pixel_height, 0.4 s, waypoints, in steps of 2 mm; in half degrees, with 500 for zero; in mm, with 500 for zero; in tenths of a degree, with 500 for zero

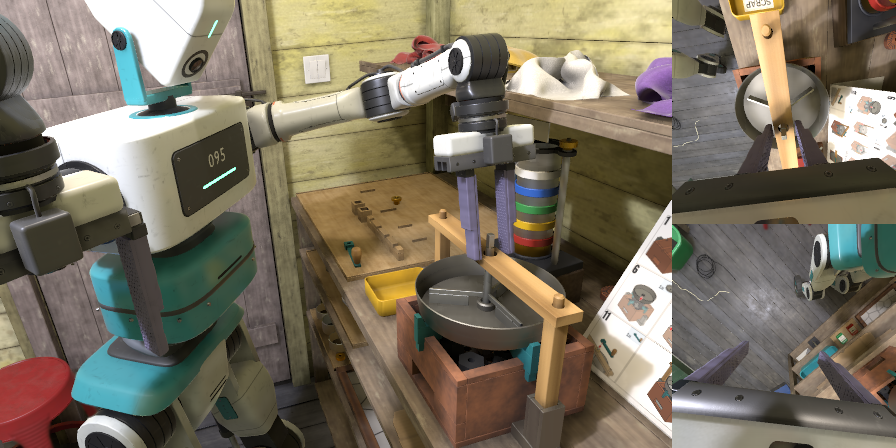R -232 266 317, 0 100 0, 61 0 79, 128. L 197 320 621, 5 98 -20, 96 0 27, 41. Base. Camera 1403, -3 40 92, 100 7 0

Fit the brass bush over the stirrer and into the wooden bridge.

R080383569 L481219556500496500510 B500500500
